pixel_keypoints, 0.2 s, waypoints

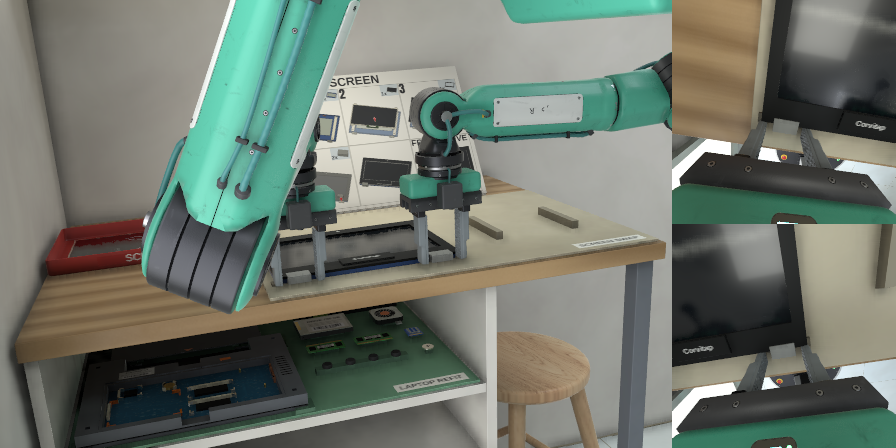R 160 43 1025, 7 96 26, 96 -13 23, 50. L -53 71 975, 6 96 26, 97 -12 23, 50. Base. Camera 342, -7 -96 -26

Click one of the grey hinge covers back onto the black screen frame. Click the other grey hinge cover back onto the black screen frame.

R602410496582533496627522497 L456436496486553496437563496 B500500500
